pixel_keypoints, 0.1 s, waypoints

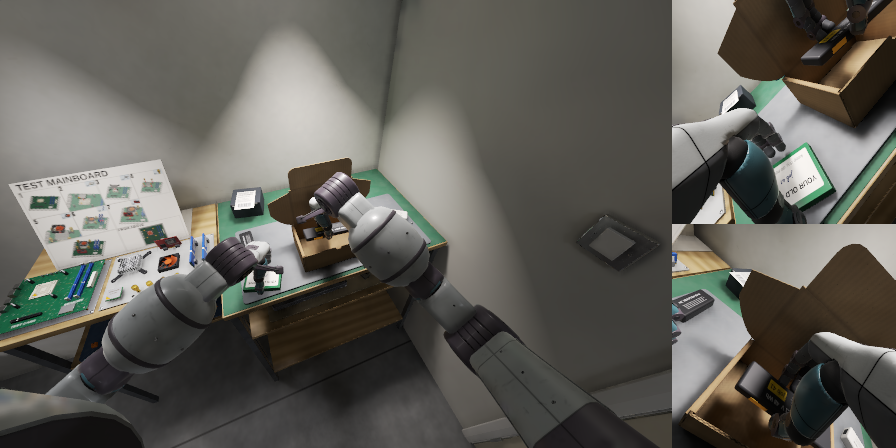R -36 14 793, 11 68 73, -37 -65 66, 42, tips 21 26 153, 30 89 155, 6 89 154. L -234 159 761, -8 71 70, 7 70 -71, 92, tips 21 -2 154, 30 -114 155, 6 -114 154. Base. Camera 1552, 0 -71 -70

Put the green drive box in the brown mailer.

R483464499491511505486498494t502521495i499486497m500493498 L421539508424599503430551511t500500500i500499500m500500500 B500500500
